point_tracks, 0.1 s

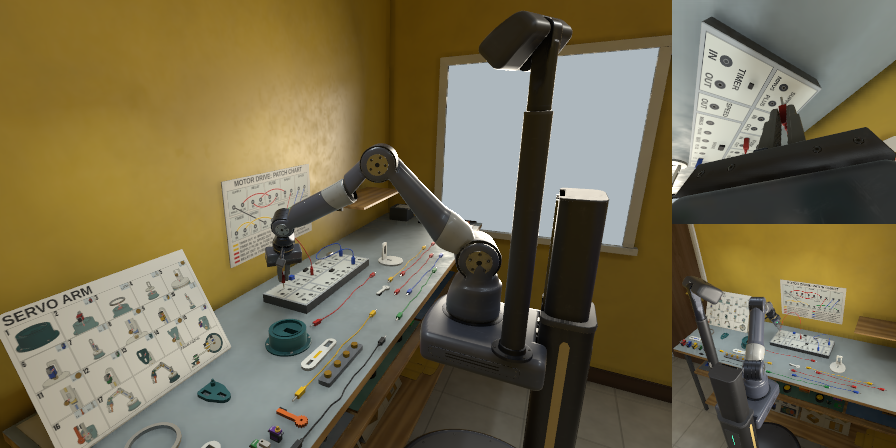R -176 177 1276, -9 81 58, -95 10 -29, 11. Base. Camera 606, -3 -96 -27
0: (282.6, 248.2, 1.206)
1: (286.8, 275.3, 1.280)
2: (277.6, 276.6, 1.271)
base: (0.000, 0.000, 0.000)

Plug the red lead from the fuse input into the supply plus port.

0: (290.9, 253.7, 1.205)
1: (289.7, 276.1, 1.292)
2: (284.0, 277.3, 1.284)
